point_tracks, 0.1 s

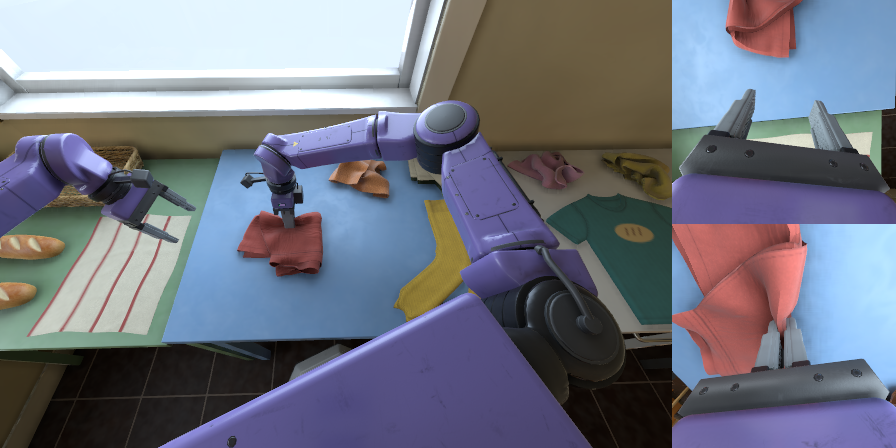R -128 -7 695, 0 68 73, -5 -73 68, 9. L -353 -4 562, 42 47 77, -25 88 -40, 70. Base. Head -24 57. Camera 1433, 0 -54 -84
0: (282.0, 186.6, 0.608)
1: (288.5, 224.4, 0.686)
2: (289.2, 216.9, 0.705)
10: (120.1, 190.9, 0.469)
11: (167.8, 239.6, 0.544)
12: (187.9, 204.2, 0.580)
base: (0.000, 0.000, 0.000)
head: (-0.419, 1.002)

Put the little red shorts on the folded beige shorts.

0: (282.0, 188.4, 0.610)
1: (288.7, 225.4, 0.689)
2: (289.3, 219.0, 0.706)
10: (120.2, 190.8, 0.470)
11: (167.7, 239.4, 0.545)
12: (187.9, 204.1, 0.581)
